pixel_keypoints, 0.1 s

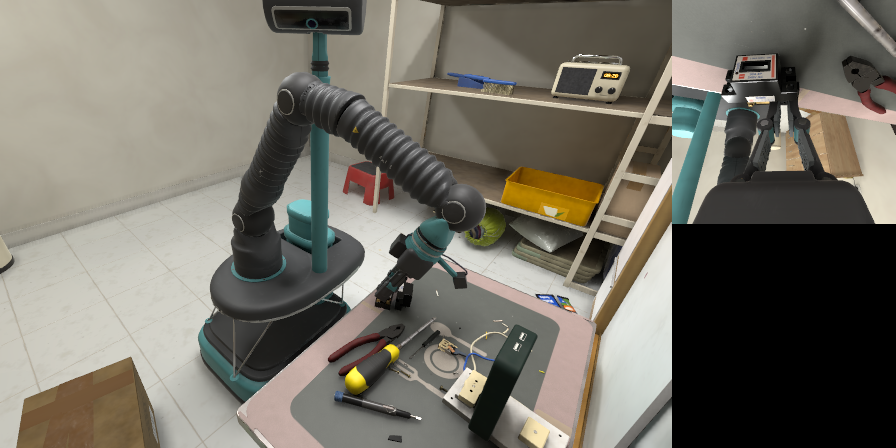R 99 137 669, -46 70 55, -29 46 -84, 8. Camera 477, 3 -87 -49

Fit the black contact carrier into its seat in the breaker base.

R581542500549588510545608491
